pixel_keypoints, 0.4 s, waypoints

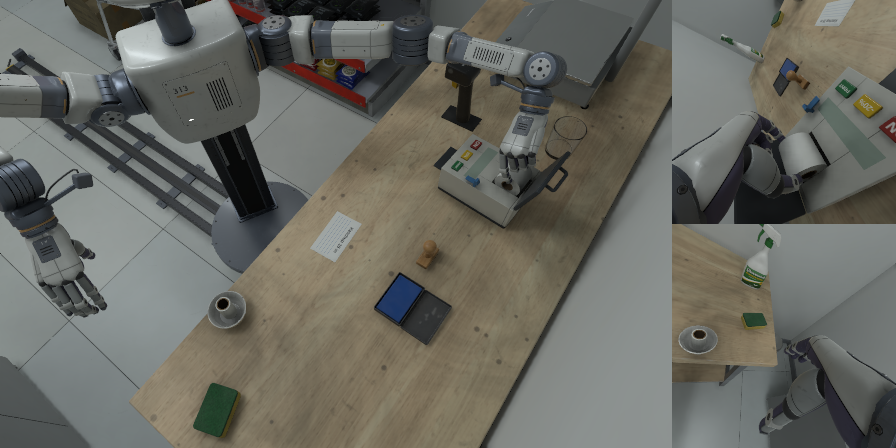R -466 108 861, 8 49 87, 40 78 -48, 96, tips 15 -12 123, 21 106 124, 4 106 125, -13 107 122, -28 104 102. L 417 -126 1034, 33 64 69, 65 -68 33, 34, tips 16 -12 125, 16 -79 126, 6 -45 63, -10 -43 56, -22 -42 51. Base. Camera 1008, -8 -49 -87

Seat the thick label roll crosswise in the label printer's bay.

R221541500 L674360509681413506673429511t502469494i503529492m500500500r500500500l500500500 B500500500
